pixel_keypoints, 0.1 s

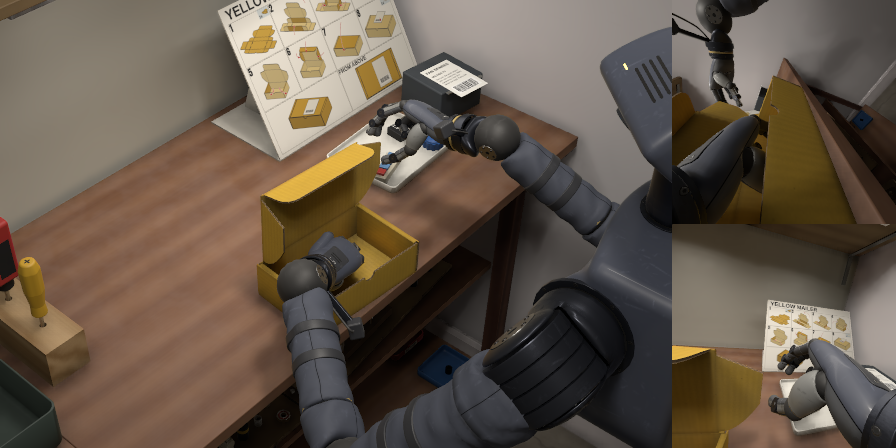R 79 -137 1848, -68 47 56, -34 -88 33, 41, tips 15 19 124, 24 74 125, 6 74 125, -10 40 66, -21 39 60. L -6 89 1775, -20 30 93, -68 64 -35, 33, tips 4 -27 122, 23 -75 125, 6 -75 125, -10 -40 66, -21 -39 59. Base. Camera 1227, 1 -76 -64

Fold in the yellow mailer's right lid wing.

R594322502548399502536358501t500500500i500500500m500500500r500500500l499500500 L510560506483609504508571506t514511504i500500500m500501500r500500500l500500500 B500500500
